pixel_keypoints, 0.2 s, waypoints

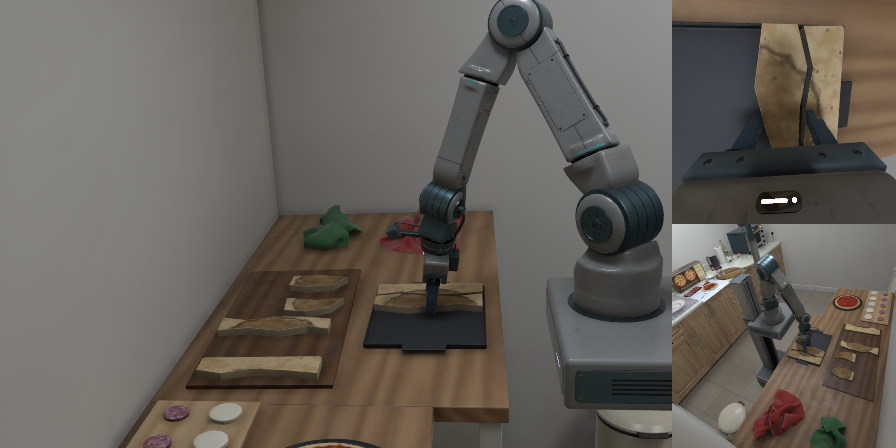R 193 148 1704, -3 85 53, 11 -53 84, 63. Base. Camera 707, -7 -95 -31

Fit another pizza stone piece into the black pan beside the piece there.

R599532504593621506594588503 B500500500
